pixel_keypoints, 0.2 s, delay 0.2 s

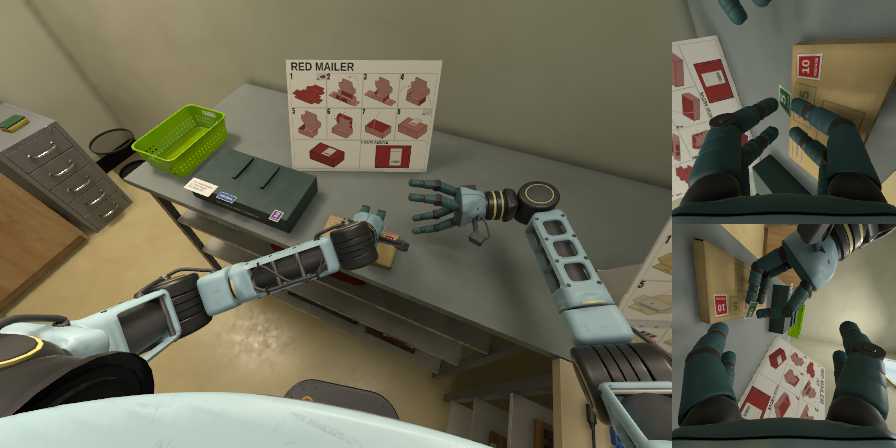R 179 -34 597, -95 3 32, -28 -53 -80, 112, tips 18 -66 131, 19 66 131, -19 66 131, -19 -66 131. L 83 6 654, 25 -13 96, -25 95 19, 11, tips 19 14 131, 19 -14 131, -19 -14 131, -19 14 131. Base. Head 10 54. Camera 1395, 0 -58 -81

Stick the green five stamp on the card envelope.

R639472500t500500500i500499500m500500499r500501500 L526518511530516511534494509t500501500m500501500r500500500 B500500500
